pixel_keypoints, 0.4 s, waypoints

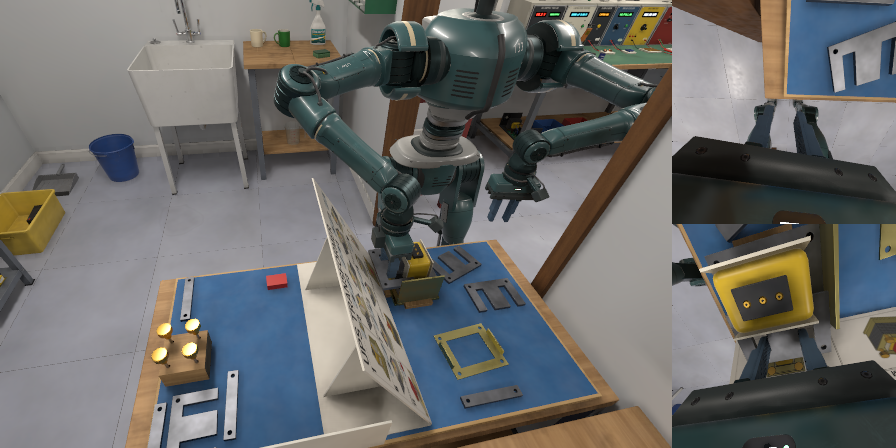R 122 95 818, -2 74 67, 20 66 -72, 40. L 435 -21 938, -4 75 66, -100 -3 -3, 30. Base. Camera 693, 4 -75 -66

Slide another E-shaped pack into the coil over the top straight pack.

R565504509554550502560572513 L678432500
